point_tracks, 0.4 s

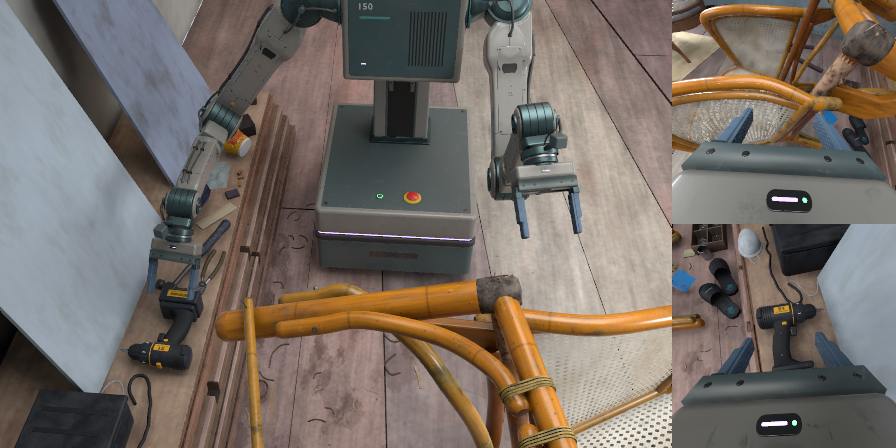R -388 158 1761, -14 99 4, -97 -15 18, 88. L 397 10 1385, 10 98 -18, -99 9 -6, 88. Camera 1475, -3 -72 -70
0: (176.6, 239.9, 1.756)
1: (191.4, 294.2, 1.752)
2: (148.4, 286.6, 1.771)
10: (540.2, 165.8, 1.407)
11: (521.4, 231.2, 1.381)
12: (578.6, 225.8, 1.388)

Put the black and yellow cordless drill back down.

done
